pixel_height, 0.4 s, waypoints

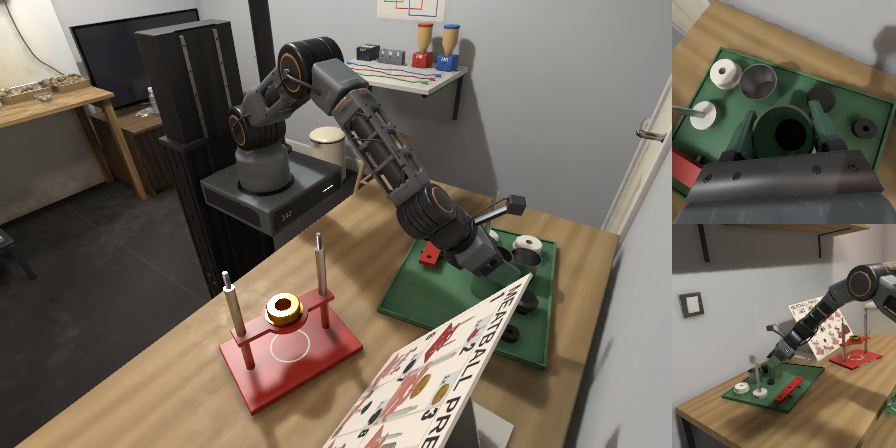R 275 467 518, 77 64 4, 5 -1 -100, 57. Base. Camera 545, -2 58 81, 100 4 0

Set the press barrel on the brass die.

R500255096500500500490 B500500500
